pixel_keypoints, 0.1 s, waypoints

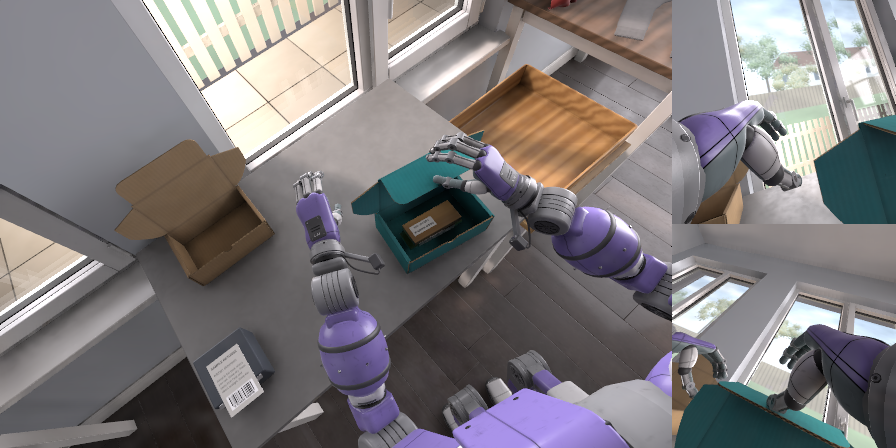R 190 -108 639, -82 -22 53, -36 -53 -77, 51, tips 16 10 124, 21 76 126, 4 76 125, -13 77 121. L -17 -65 710, 12 -48 87, 51 78 36, 65, tips 15 -7 125, 21 -87 125, 4 -87 125, -13 -87 121. Base. Camera 795, -14 -44 -89

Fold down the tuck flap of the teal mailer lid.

R665420501601432506594396521t497502501i500500500m500501500r500500500 L481492500502479502479425498t500500500i500500500m500500500r500500500 B500500500
